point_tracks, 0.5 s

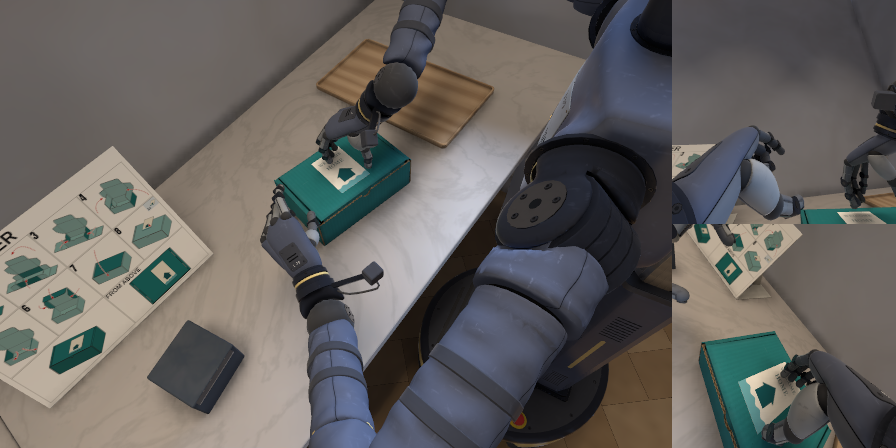R 23 -135 900, 13 53 84, -94 -20 28, 69, tips 15 2 125, 21 84 125, 4 86 125, -13 84 122, -27 86 110. L -71 -36 759, -3 -61 79, 65 59 48, 42, tips 15 -8 124, 15 -85 125, 7 -43 74, -10 -40 66, -21 -39 60. Base. Camera 811, -13 -53 -84
0: (338.5, 116.2, 0.799)
1: (366.0, 161.9, 0.887)
2: (326.0, 155.1, 0.912)
3: (0.015, 0.002, 0.125)
4: (0.021, 0.084, 0.125)
5: (0.004, 0.086, 0.125)
6: (-0.013, 0.084, 0.122)
7: (-0.027, 0.086, 0.110)
10: (291.7, 247.5, 0.664)
11: (306.8, 213.2, 0.774)
12: (282.5, 191.9, 0.744)
13: (0.015, -0.008, 0.124)
14: (0.015, -0.085, 0.125)
15: (0.007, -0.043, 0.074)
16: (-0.010, -0.040, 0.066)
17: (-0.021, -0.039, 0.060)
base: (0.000, 0.000, 0.000)

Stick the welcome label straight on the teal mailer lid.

0: (347.5, 128.6, 0.786)
1: (370.6, 173.3, 0.876)
2: (337.3, 167.0, 0.897)
3: (0.015, 0.009, 0.125)
4: (0.021, 0.075, 0.125)
5: (0.004, 0.076, 0.125)
6: (-0.013, 0.074, 0.122)
7: (-0.028, 0.090, 0.109)
10: (292.1, 247.2, 0.665)
11: (307.1, 213.0, 0.774)
12: (282.7, 191.5, 0.744)
13: (0.015, -0.007, 0.124)
14: (0.015, -0.086, 0.125)
15: (0.006, -0.043, 0.073)
16: (-0.010, -0.041, 0.066)
